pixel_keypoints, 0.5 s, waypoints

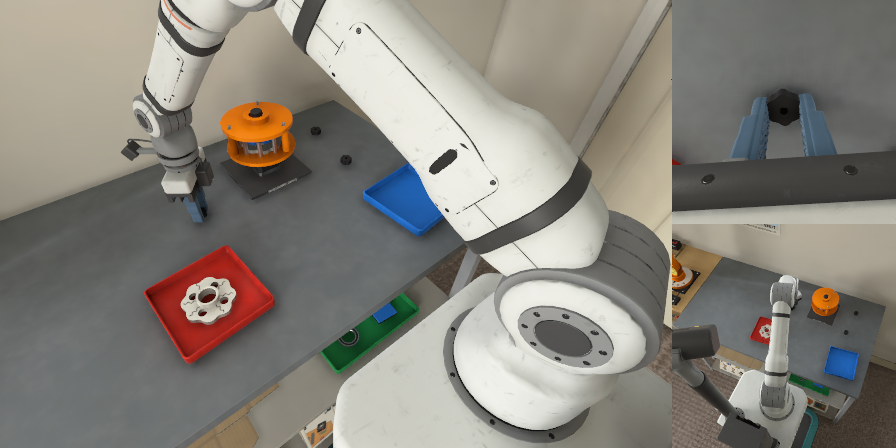R -280 -27 756, 0 70 72, -1 -72 70, 24. Base. Camera 541, 0 -70 -72

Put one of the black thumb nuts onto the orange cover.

R339375448355462457359444451 B500500500
